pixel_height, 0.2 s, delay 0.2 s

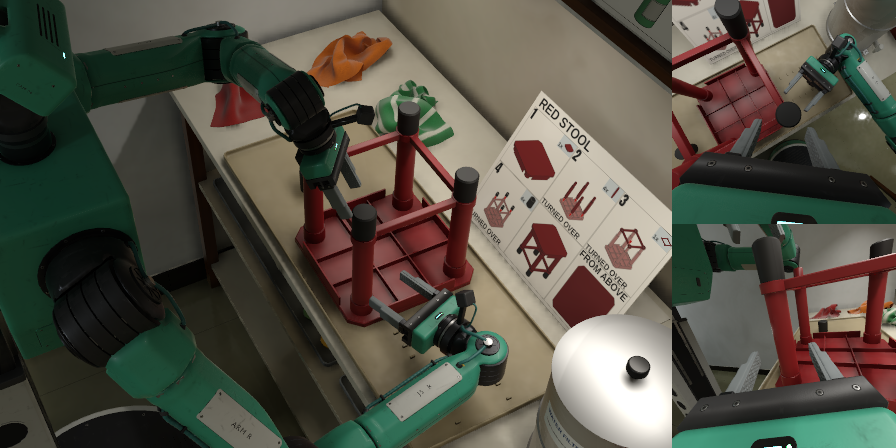R 95 1255 1028, -72 0 69, 69 0 72, 71. L 19 1078 1086, 40 91 -9, -21 0 -98, 64. Base. Camera 1378, 0 73 69, 100 0 0

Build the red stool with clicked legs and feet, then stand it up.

R390290123500500500500 L309178283498491505500 B500500500
